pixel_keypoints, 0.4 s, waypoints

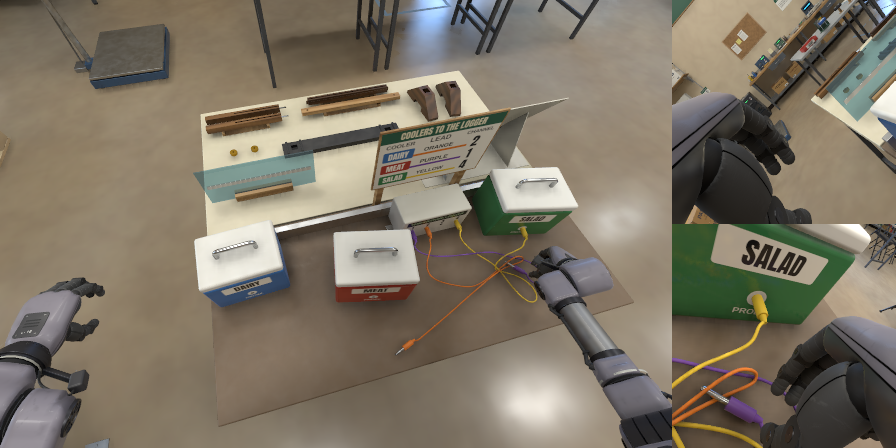R 578 130 876, -9 48 87, 60 -67 43, 25, tips 15 27 124, 22 67 125, 5 66 125, -11 40 66, -27 38 60. L -466 162 581, -18 16 97, 7 99 -15, 40, tips 15 -19 124, 23 -75 126, 5 -74 125, -13 -75 122, -34 -75 110. Base. Head -15 60. Camera 1659, 0 -50 -87

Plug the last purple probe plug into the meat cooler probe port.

R722543517689577513695557517t500497500i500503500m500502500r500500500l500500499 L211636500257646501259602499t500500500i500501500m500500500r500499500l500499500 B500500500 E501500
